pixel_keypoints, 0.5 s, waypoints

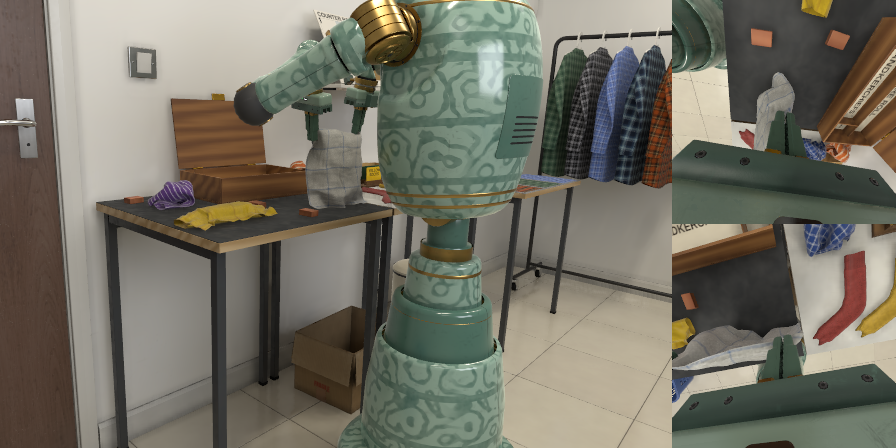R 62 -285 1580, -18 92 35, 66 -15 74, 2. L -65 -245 1452, 1 89 45, -75 -29 60, 2. Base. Camera 1094, 4 -97 -22

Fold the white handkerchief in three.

R517319521506376518512376522 L463325524462386523469389520 B500500500
